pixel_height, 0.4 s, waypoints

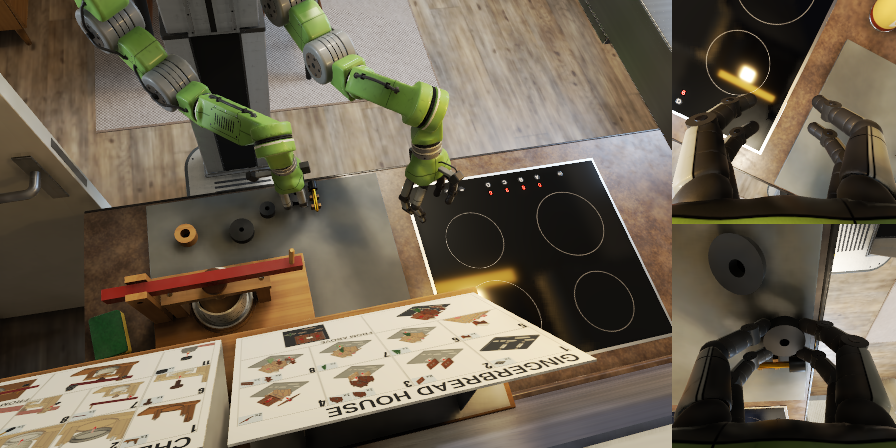R -9 1029 523, 18 98 4, -16 -1 99, 29, tips 19 -21 146, 18 23 146, -18 22 146, -18 -22 146. L 291 908 449, 26 90 -35, -80 0 -60, 61, tips 18 39 147, 18 -38 147, -18 -39 147, -18 38 147. Base. Camera 1057, 8 91 40, 100 -9 0

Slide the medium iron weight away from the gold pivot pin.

R292192030500500500485t500511497i500483495m500486496r500516495 L429203148500500500499t500500500i500500500m500500500r500500500 B500500500
